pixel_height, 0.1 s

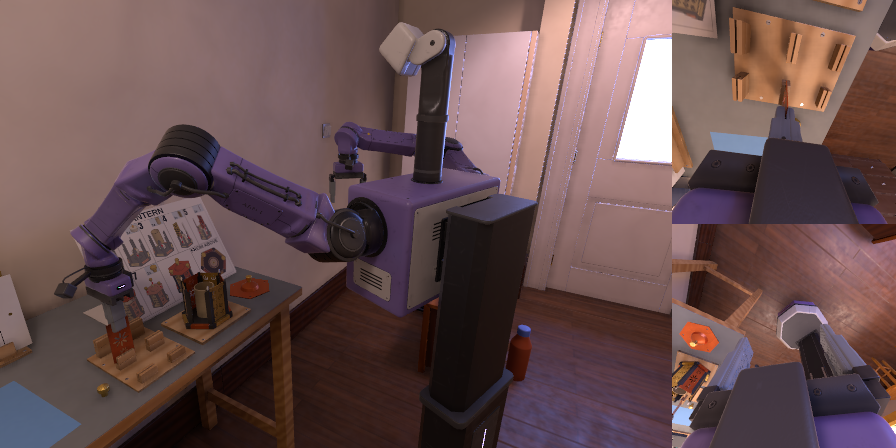R 43 340 1242, 0 100 0, 98 0 20, 94. L -485 490 708, 1 100 0, 87 0 -50, 1. Base. Camera 607, 0 33 94, 100 -1 0

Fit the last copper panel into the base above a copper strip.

R347197267 L117310148500508501499 B500500500
